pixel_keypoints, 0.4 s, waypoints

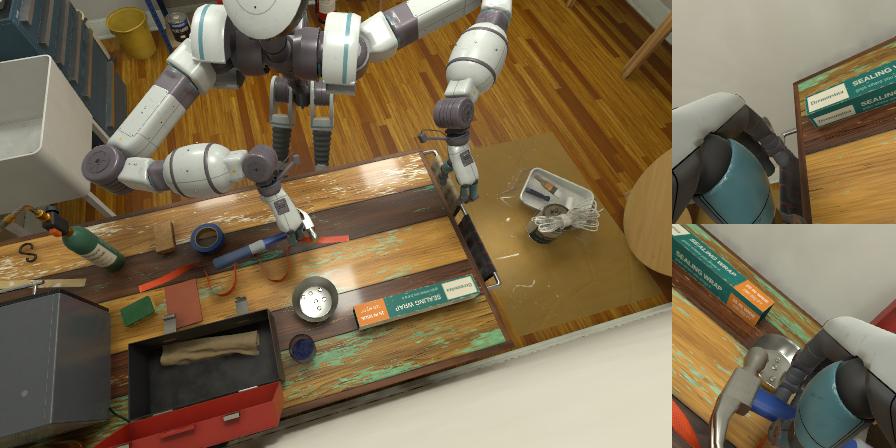R -135 21 1117, -1 43 90, 43 82 -38, 17, tips 20 39 153, 29 77 154, 5 78 154. L 364 -106 1137, 0 44 90, -53 -76 37, 56, tips 21 -20 153, 30 -96 155, 6 -96 154. Base. Camera 1192, 0 -44 -90

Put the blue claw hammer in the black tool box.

R440511455445531457447541462t504536485i500477490m501489495 L626415500605433502623462499t500500500i500500500 B500500500
